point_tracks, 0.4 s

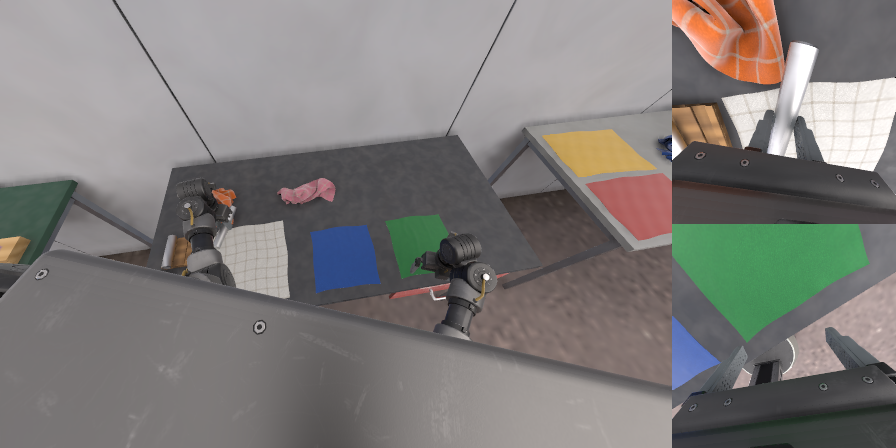R 323 169 766, 0 50 87, 98 18 -10, 110. L -427 7 857, -1 50 87, 99 12 -6, 29. Base. Head 12 60. Camera 1622, 0 -50 -87
0: (444.4, 259.7, 0.662)
1: (410.3, 268.4, 0.773)
2: (449.1, 276.2, 0.760)
10: (208.1, 207.1, 0.753)
11: (229.5, 225.5, 0.855)
12: (217.2, 224.0, 0.858)
base: (0.000, 0.000, 0.000)
head: (0.210, 1.048)

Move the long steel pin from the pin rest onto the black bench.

0: (445.2, 260.4, 0.661)
1: (410.9, 268.9, 0.772)
2: (449.7, 276.7, 0.759)
10: (226.4, 223.3, 0.720)
11: (242.2, 240.5, 0.823)
12: (237.4, 238.5, 0.826)
